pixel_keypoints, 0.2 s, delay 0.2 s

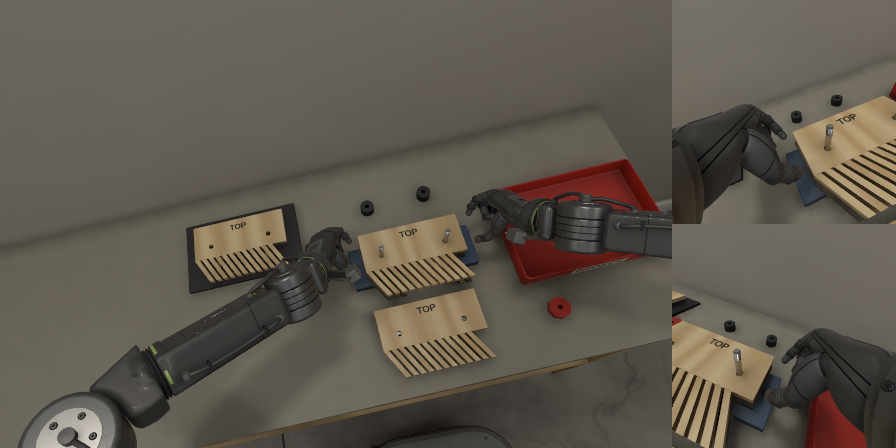R 251 1 780, -36 47 80, -17 -88 44, 26, tips 13 12 104, 13 66 105, 5 36 62, -8 34 55, -18 33 50. L 27 54 784, 56 27 79, 21 87 -44, 27, tips 13 -12 104, 13 -66 105, 5 -37 62, -8 -34 56, -18 -33 50. Base. Camera 814, -11 -43 -90

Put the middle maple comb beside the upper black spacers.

R678456523637521522630491518t500500500i500500500m500500499r500500500l500500500 L477526523519562523513533519t500500500i500500500m500500500r500500499l500500500 B500500500
